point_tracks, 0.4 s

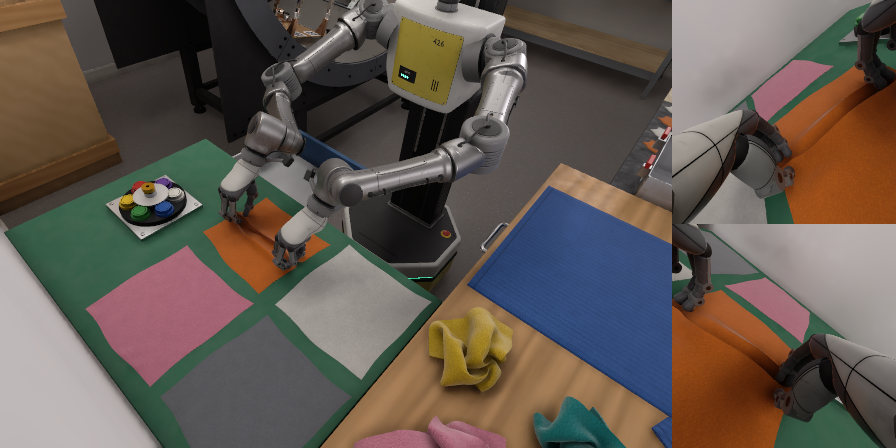R -249 -24 1065, -8 71 70, -66 49 -57, 11, tips 17 41 130, 25 68 133, 7 70 133, -11 44 69. L -106 82 972, -8 71 70, 74 -43 52, 15, tips 17 -39 131, 25 -69 134, 7 -71 133, -11 -44 69. Base. Camera 1593, 6 -70 -71
0: (237.2, 178.1, 0.981)
1: (246.1, 211.0, 1.074)
2: (236.7, 216.7, 1.056)
3: (0.017, 0.041, 0.130)
4: (0.025, 0.068, 0.133)
5: (0.007, 0.070, 0.133)
6: (-0.011, 0.044, 0.069)
10: (291.9, 221.8, 0.888)
11: (297.0, 253.5, 0.981)
12: (285.7, 260.4, 0.963)
13: (0.017, -0.039, 0.131)
14: (0.025, -0.069, 0.134)
15: (0.007, -0.071, 0.133)
16: (-0.011, -0.044, 0.069)
base: (0.000, 0.000, 0.000)

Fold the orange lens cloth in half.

0: (235.9, 178.9, 0.979)
1: (243.2, 213.0, 1.068)
2: (237.2, 216.6, 1.056)
3: (0.018, 0.059, 0.125)
4: (0.024, 0.056, 0.130)
5: (0.007, 0.059, 0.129)
6: (-0.011, 0.044, 0.064)
10: (290.3, 222.4, 0.885)
11: (293.1, 255.7, 0.974)
12: (286.5, 259.6, 0.964)
13: (0.018, -0.056, 0.126)
14: (0.024, -0.059, 0.131)
15: (0.006, -0.061, 0.130)
16: (-0.011, -0.044, 0.065)
